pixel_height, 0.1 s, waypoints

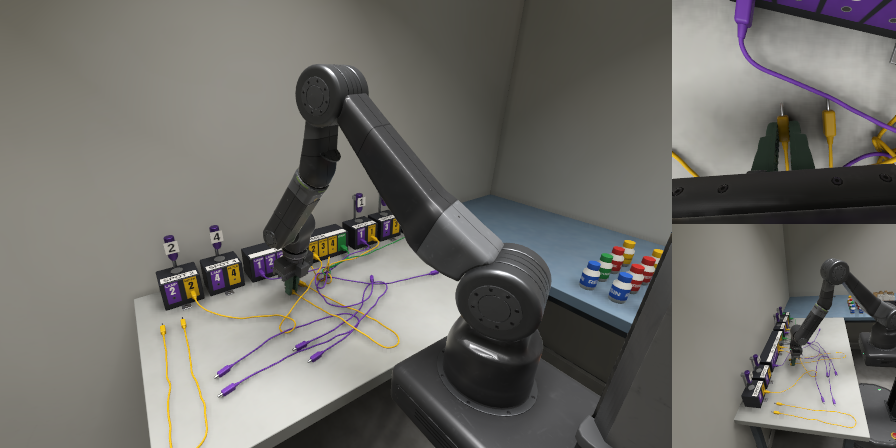R -140 569 820, -15 98 13, 65 0 76, 11. Base. Camera 585, -1 40 91, 100 2 0

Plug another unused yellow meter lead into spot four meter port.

R278276061500502501489 B500500500
